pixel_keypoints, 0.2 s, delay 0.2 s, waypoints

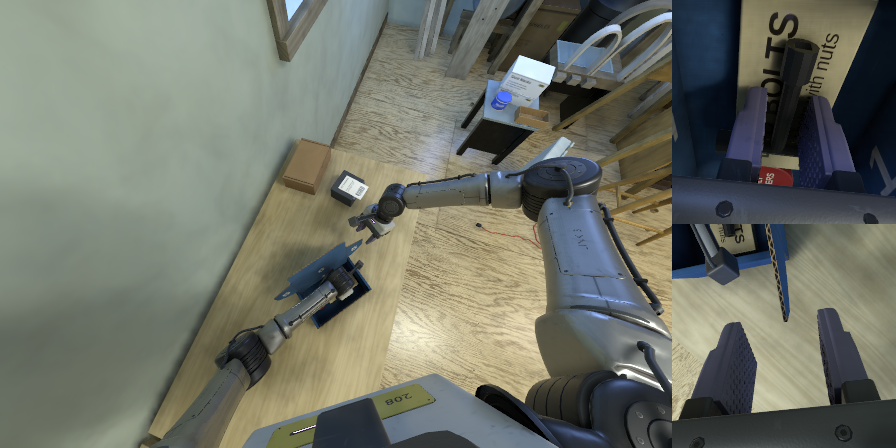R 102 33 755, -35 58 74, -56 -76 33, 43. L 14 246 874, 0 36 93, 56 77 -30, 24. Base. Camera 945, 0 -36 -93

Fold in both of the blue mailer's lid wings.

R547480500535524500524502500 L502586444505600451498584452 B500500500
